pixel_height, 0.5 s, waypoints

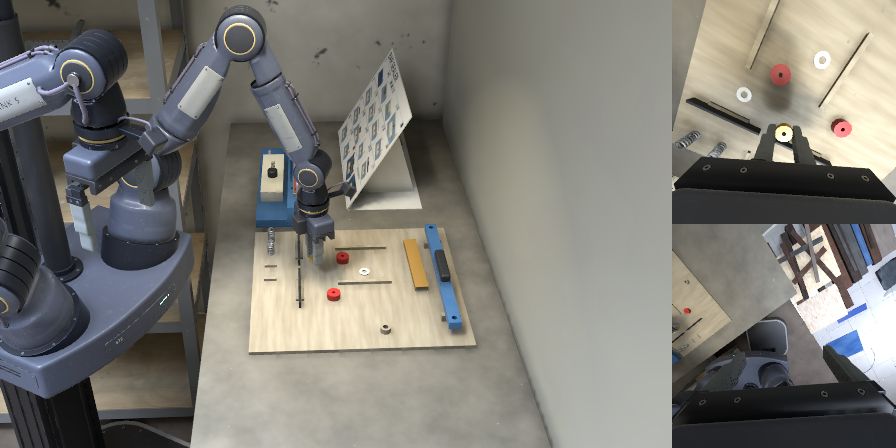R -293 618 918, 0 100 0, -45 0 -89, 110. L -43 1080 1458, 1 100 0, 44 0 -90, 22. Base. Camera 1138, 0 56 83, 100 0 0

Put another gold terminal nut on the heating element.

R118217520 L316229074500374501490 B500500500
